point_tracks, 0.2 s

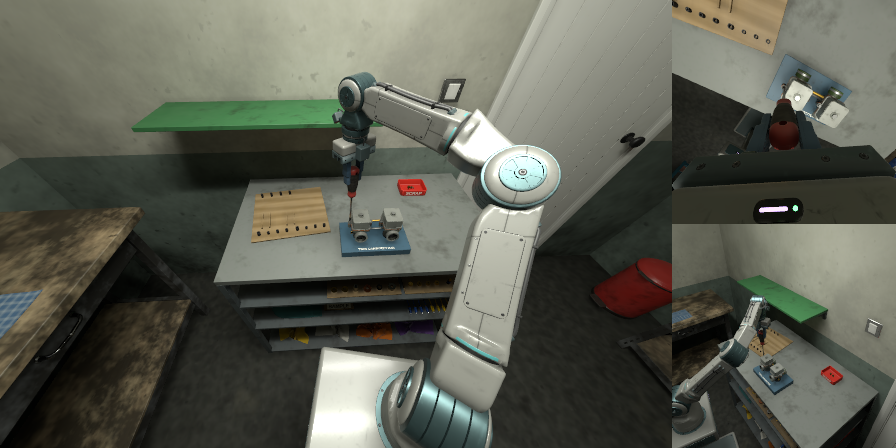R 49 -136 658, 0 70 72, 82 -41 40, 31. Camera 672, 0 -69 -72
0: (354.0, 137.0, 0.572)
1: (344.7, 179.7, 0.648)
2: (358.3, 173.9, 0.668)

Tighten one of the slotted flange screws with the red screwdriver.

0: (354.4, 137.9, 0.571)
1: (346.5, 180.3, 0.647)
2: (357.9, 175.4, 0.665)
